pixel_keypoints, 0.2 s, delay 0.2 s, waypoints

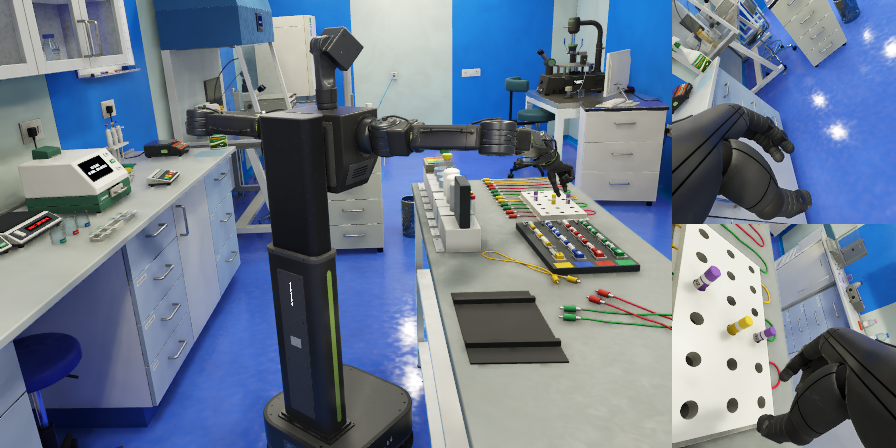R 721 -105 1804, 30 94 17, 68 -34 65, 23, tips 12 15 104, 13 64 105, 5 37 62, -8 33 55, -18 33 50. L -254 -252 2302, 6 95 32, 10 31 -94, 36, tips 13 -15 105, 20 -64 105, 6 -64 105, -8 -34 55, -18 -33 50. Base. Camera 614, -6 -95 -32

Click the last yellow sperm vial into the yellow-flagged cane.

R701398558713450548717444554t500499500i500500500m501500500r500500500l500499499 L434363500437410498437404503t500500500m500499500r500500500l500500500 B500500500
